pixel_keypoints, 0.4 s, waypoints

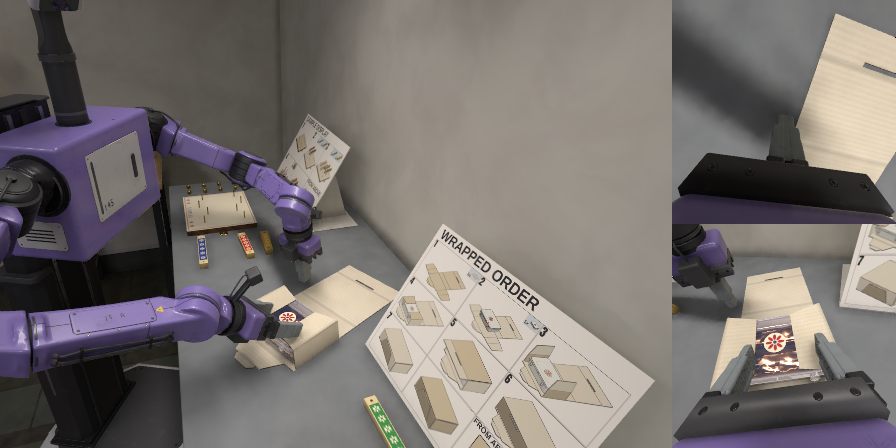R -113 194 884, 58 21 79, 72 31 -62, 82. L -79 129 1089, 7 83 56, 79 29 -53, 0. Base. Camera 647, 3 -89 -46

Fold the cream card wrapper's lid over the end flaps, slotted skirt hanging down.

R402643505428630507462668505 L468528504476588504470583504 B500500500
